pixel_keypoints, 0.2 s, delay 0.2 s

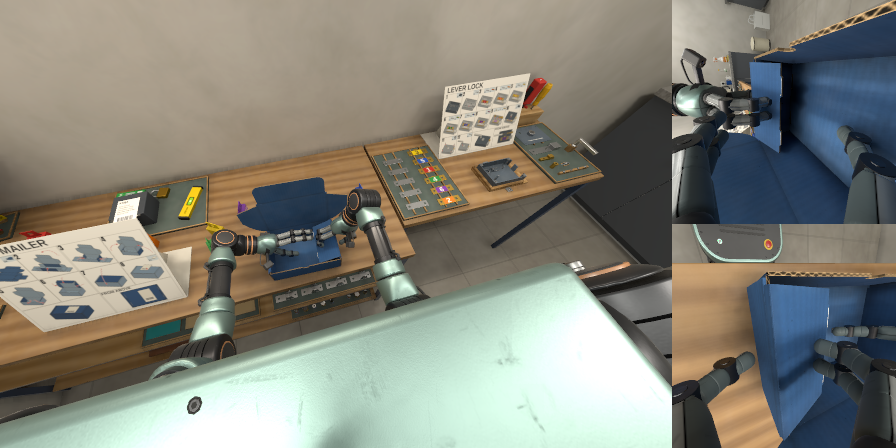R -16 65 790, -40 54 74, -89 -4 -46, 61, tips 0 -39 138, 12 39 139, -12 39 139. L -120 72 765, 87 4 48, -43 53 73, 122, tips 0 69 146, 12 -71 147, -12 -71 147. Base. Camera 771, 0 -51 -86

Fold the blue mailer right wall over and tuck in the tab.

R510505536503531528487531534t500505498i500496499m500496499 L428534510458548511471518504t500512496i500500500m500500500 B500500500
